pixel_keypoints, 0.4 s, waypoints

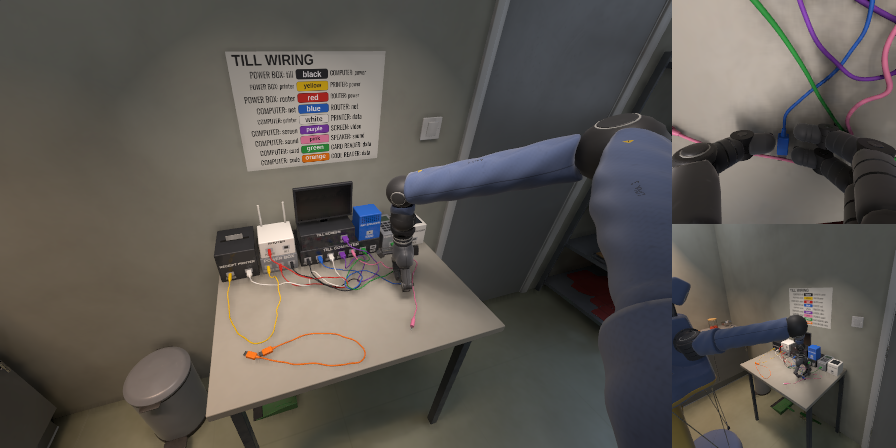R 237 206 953, 13 85 52, 1 -52 85, 19, tips 0 -21 158, 15 20 160, -15 19 160. Base. Head -17 32. Camera 1502, 0 -84 -54

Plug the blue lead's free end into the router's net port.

R565549506565592511564584501t500500500i500500500m500500501 B500500500
